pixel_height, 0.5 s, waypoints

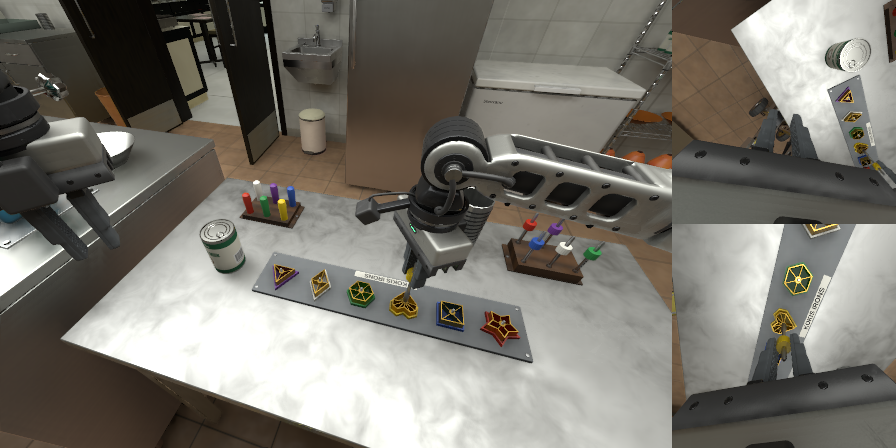R 123 347 258, 0 100 0, -25 0 97, 18. L -271 219 207, 0 100 0, 83 0 55, 20. Base. Head 3 43. Camera 451, 0 68 73, 100 0 0

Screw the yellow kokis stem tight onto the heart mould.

R413274102500535500482 L092240233 B500500500
